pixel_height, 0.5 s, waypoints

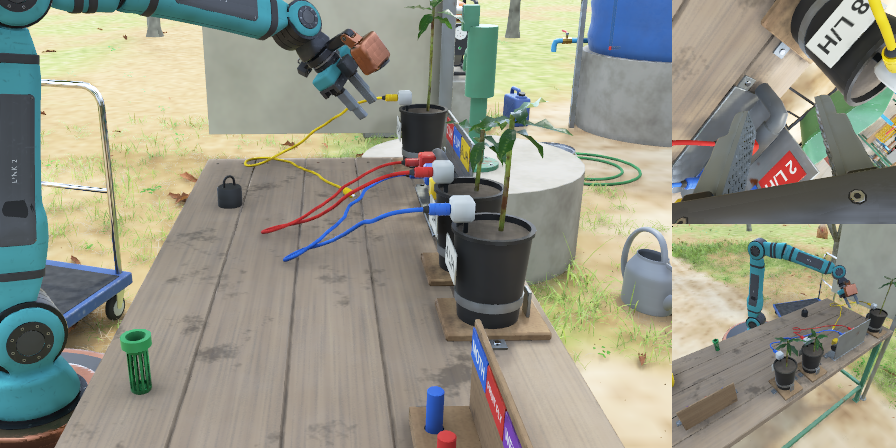R 61 327 1589, 64 76 10, 39 -44 81, 45. Camera 495, 0 35 94, 100 1 0

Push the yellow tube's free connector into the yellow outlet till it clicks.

R343138107469564534500
